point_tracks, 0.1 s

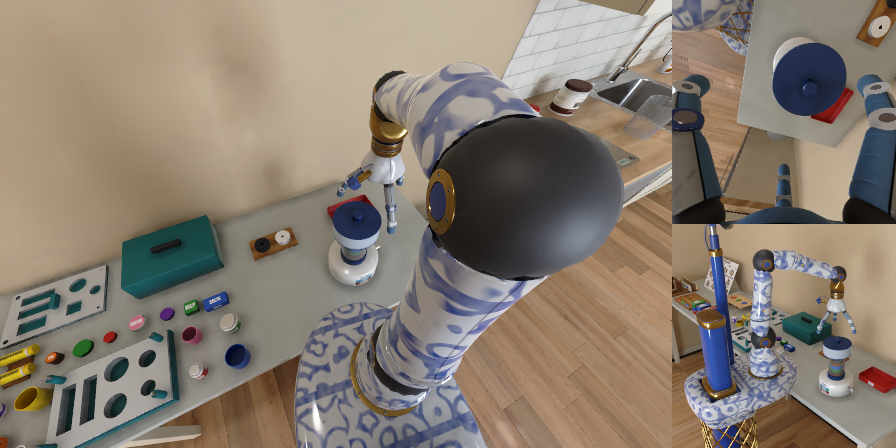R 98 -57 621, 1 61 79, -25 -77 59, 142, tips 0 -91 141, 78 45 142, -78 45 142. Base. Head -17 53. Camera 829, 0 -61 -80
0: (382.7, 159.6, 0.526)
1: (388.1, 225.4, 0.573)
2: (365.0, 177.4, 0.669)
3: (0.000, -0.091, 0.141)
4: (0.078, 0.045, 0.142)
5: (-0.078, 0.045, 0.142)
base: (0.000, 0.000, 0.000)
head: (-0.292, 0.920)

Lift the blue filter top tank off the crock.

0: (364.6, 162.4, 0.554)
1: (359.5, 225.5, 0.601)
2: (360.6, 177.8, 0.699)
3: (0.000, -0.086, 0.143)
4: (0.070, 0.041, 0.145)
5: (-0.070, 0.041, 0.145)
